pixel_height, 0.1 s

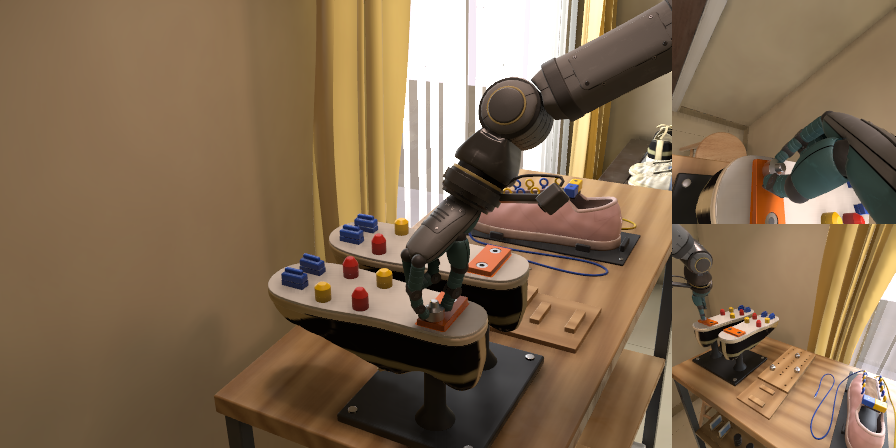R 81 432 715, 1 100 1, -91 1 -41, 7, tips 12 26 104, 13 54 105, 5 37 53. Base. Camera 612, -2 42 91, 100 6 0

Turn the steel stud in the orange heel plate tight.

R434304180501555501493t502518494i503483494m500500500 B500500500
